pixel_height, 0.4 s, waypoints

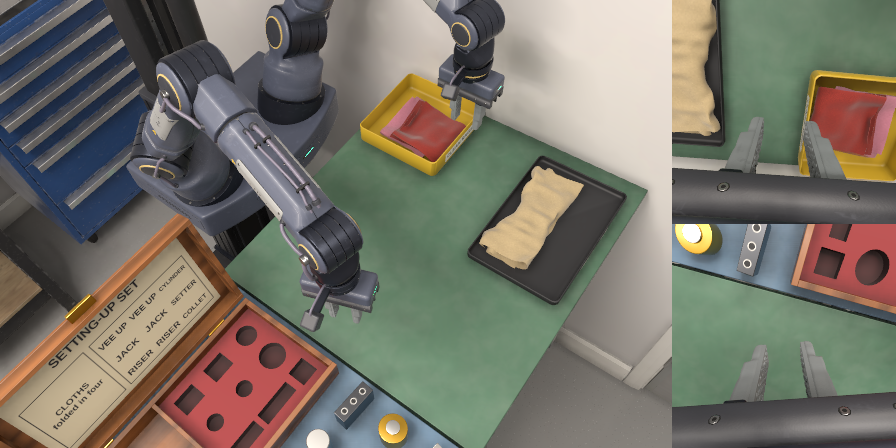R -79 909 430, 0 100 0, -95 0 32, 30. L 163 891 825, 0 100 0, -78 -1 62, 37. Camera 1091, -9 83 55, 99 10 0

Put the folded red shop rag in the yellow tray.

R344306188500500500513 L461119205500500500511
